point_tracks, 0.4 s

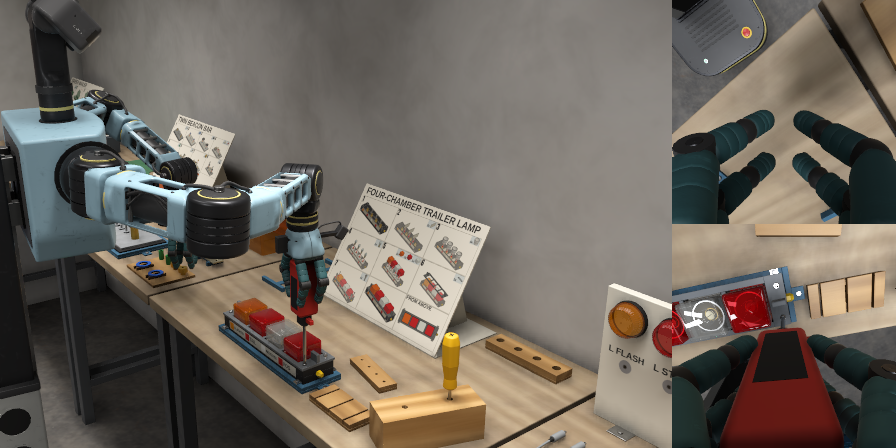R -61 133 1466, 1 95 32, 43 28 -86, 34, tips 18 -26 130, 19 24 130, -19 26 130, -19 -24 130. L -366 89 1869, 1 94 33, 6 -33 94, 13, tips 18 14 131, 19 -15 131, -19 -14 131, -19 15 131. Base. Camera 1666, -1 -94 -33
0: (301.7, 233.2, 1.429)
1: (297.7, 287.7, 1.489)
2: (308.9, 297.8, 1.443)
3: (0.018, -0.026, 0.130)
4: (0.019, 0.024, 0.130)
5: (-0.019, 0.026, 0.130)
6: (-0.019, -0.024, 0.130)
10: (180.7, 213.0, 1.830)
11: (185.9, 257.3, 1.885)
12: (182.6, 262.4, 1.854)
13: (0.018, 0.014, 0.131)
14: (0.019, -0.015, 0.131)
15: (-0.019, -0.014, 0.131)
16: (-0.019, 0.015, 0.131)
base: (0.000, 0.000, 0.000)

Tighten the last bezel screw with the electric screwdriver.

0: (301.7, 230.9, 1.427)
1: (298.5, 287.2, 1.481)
2: (308.1, 294.1, 1.449)
3: (0.018, 0.008, 0.115)
4: (0.020, -0.023, 0.097)
5: (-0.018, -0.024, 0.092)
6: (-0.018, 0.024, 0.097)
10: (181.1, 213.0, 1.830)
11: (186.1, 257.4, 1.885)
12: (182.9, 262.5, 1.854)
13: (0.018, 0.015, 0.131)
16: (-0.019, 0.014, 0.131)
